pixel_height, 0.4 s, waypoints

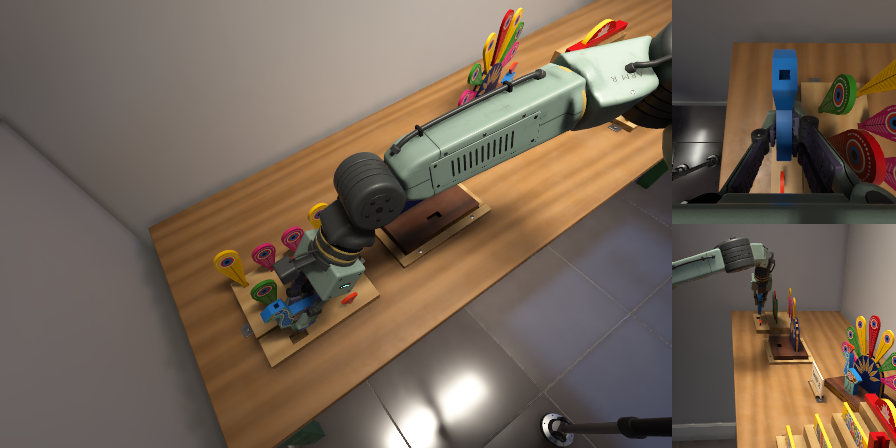R -103 500 170, -46 83 -30, -54 0 84, 14. Base. Camera 602, -8 83 56, 100 9 0

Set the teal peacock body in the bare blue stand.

R372247116500500500486 B500500500
